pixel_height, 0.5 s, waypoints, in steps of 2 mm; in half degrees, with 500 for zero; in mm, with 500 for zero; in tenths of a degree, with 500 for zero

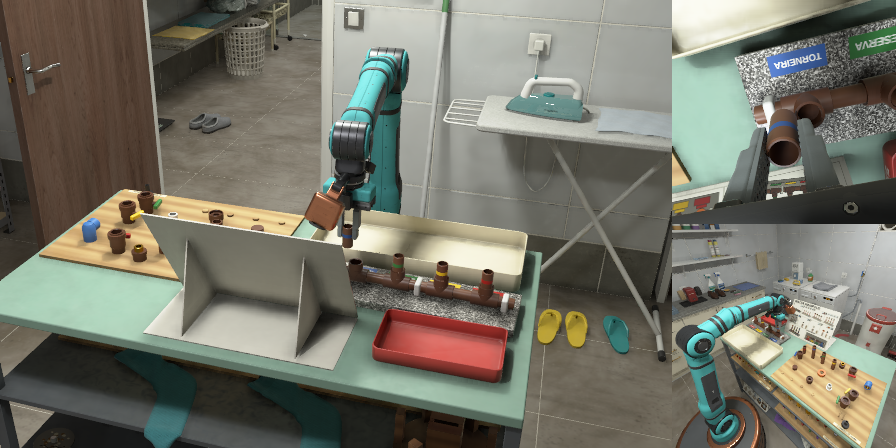R 41 812 1545, -1 100 0, 95 1 -33, 24. Base. Camera 1811, 1 46 89, 100 -2 0

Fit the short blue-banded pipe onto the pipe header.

R356240494499500499476 B500500500
